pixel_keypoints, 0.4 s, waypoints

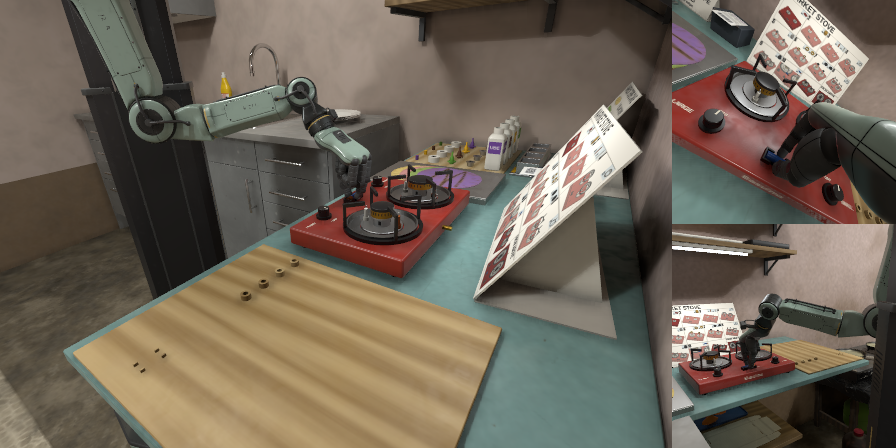R 44 -79 869, 6 90 43, 80 22 -57, 0, tips 19 41 149, 22 67 150, 8 54 76, -14 52 68. Base. Camera 373, -4 -90 -43

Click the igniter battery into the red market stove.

R514380499514450496519452501t502511497i502490497m500500500r500500501 B500500500
